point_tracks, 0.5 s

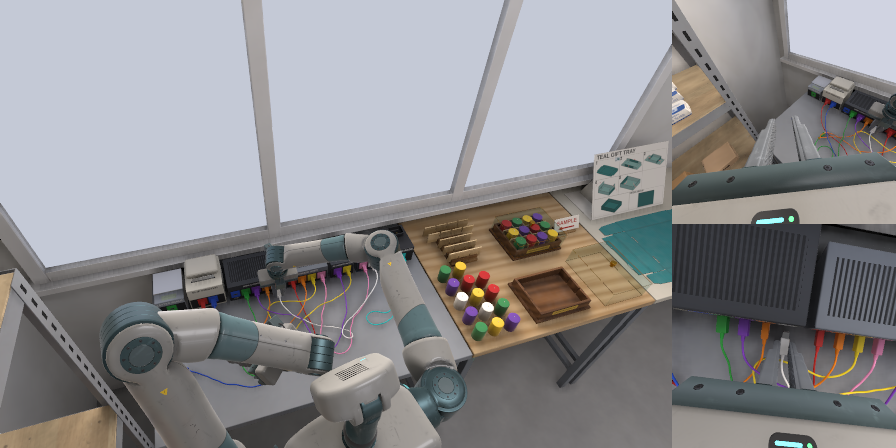R -211 252 1581, -9 55 83, 95 -19 23, 15. L -238 303 1024, -77 16 62, 40 -64 65, 30. Base. Camera 1348, 3 -71 -71
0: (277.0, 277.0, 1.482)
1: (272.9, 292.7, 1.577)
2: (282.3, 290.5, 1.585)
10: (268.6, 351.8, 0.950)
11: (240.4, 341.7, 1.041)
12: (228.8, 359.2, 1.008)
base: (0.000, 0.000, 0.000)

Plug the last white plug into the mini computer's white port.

0: (276.3, 274.0, 1.491)
1: (274.3, 289.3, 1.588)
2: (279.6, 288.1, 1.593)
10: (268.6, 351.8, 0.950)
11: (240.4, 341.6, 1.041)
12: (228.8, 359.1, 1.008)
